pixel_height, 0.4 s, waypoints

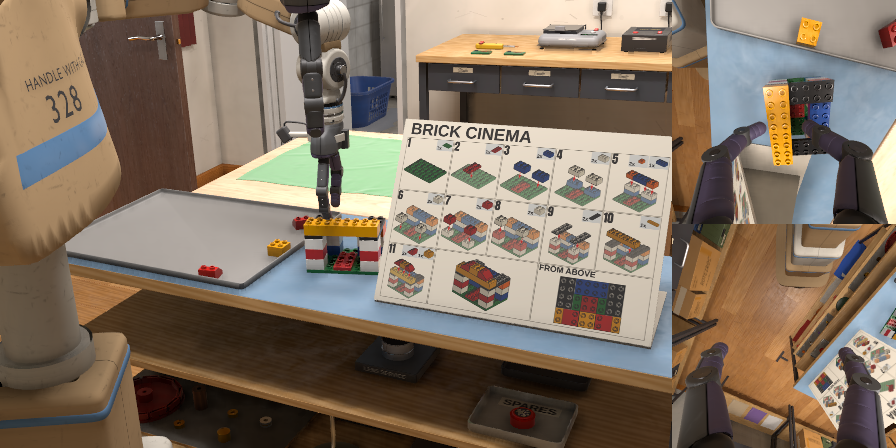R -33 184 825, 0 100 0, -6 0 100, 126, tips 0 -74 146, 0 74 147. L -32 475 1342, 0 100 0, 23 0 97, 41, tips 0 29 146, 0 -29 147. Base. Camera 594, -2 36 93, 100 5 0

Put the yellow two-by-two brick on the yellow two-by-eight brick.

R311104410 L291205104500517500502t500501500i500500500 B500500500
